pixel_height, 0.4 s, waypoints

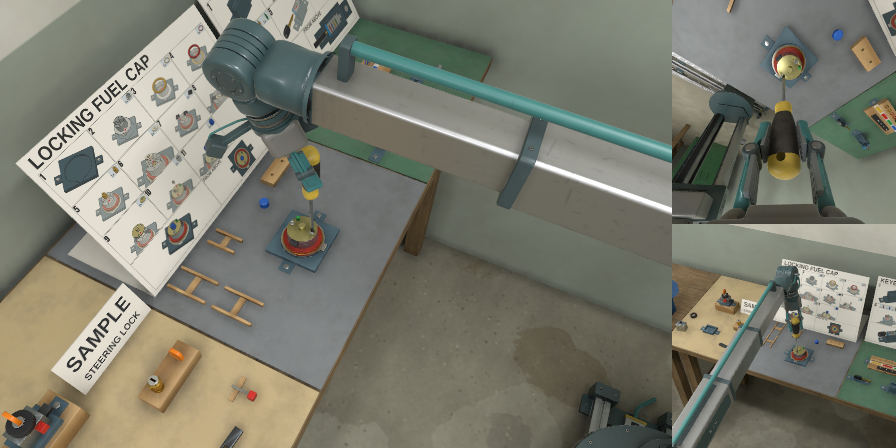R -38 625 542, 31 95 8, -27 1 96, 32. Base. Camera 828, 1 81 58, 100 -1 0

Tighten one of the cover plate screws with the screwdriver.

R308168210500429500488
